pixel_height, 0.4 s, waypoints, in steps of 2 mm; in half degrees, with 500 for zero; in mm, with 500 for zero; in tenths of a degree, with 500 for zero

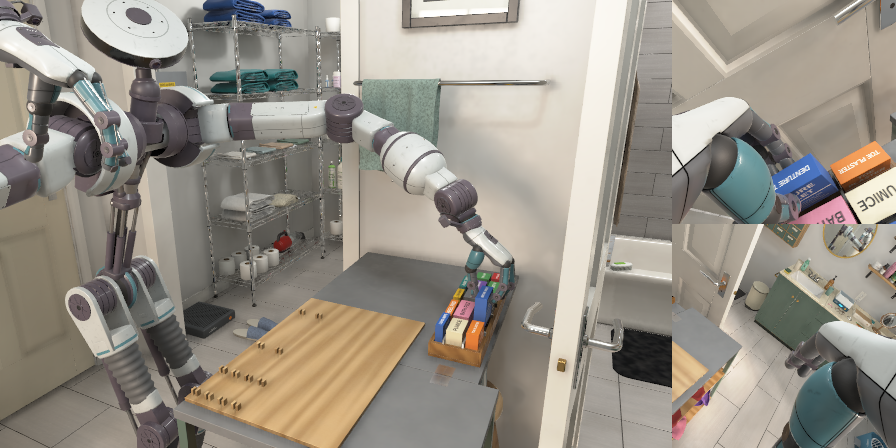R -353 100 665, 0 100 0, 95 0 -32, 119, tips 21 -14 152, 30 130 154, 6 130 155. L 371 544 1147, -10 99 -2, -89 -8 45, 24, tips 22 -34 153, 34 -78 154, 9 -78 154. Base. Camera 1490, 0 29 96, 100 1 0

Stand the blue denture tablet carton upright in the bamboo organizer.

R073152695 L484295469500500500485t501485496i499509497m500507497 B500500500
